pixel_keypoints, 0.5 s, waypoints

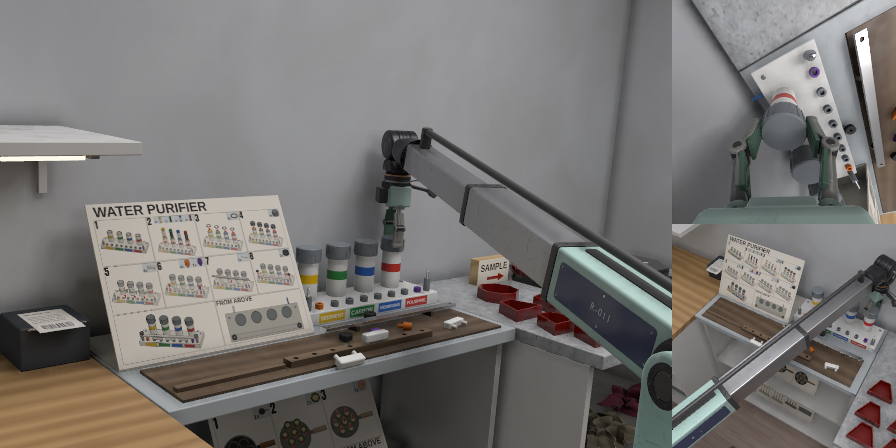R 137 38 1875, -6 98 17, 26 18 -95, 55. Base. Camera 495, 6 -98 -17

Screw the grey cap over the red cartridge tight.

R559449500544518491567525509 B500500500
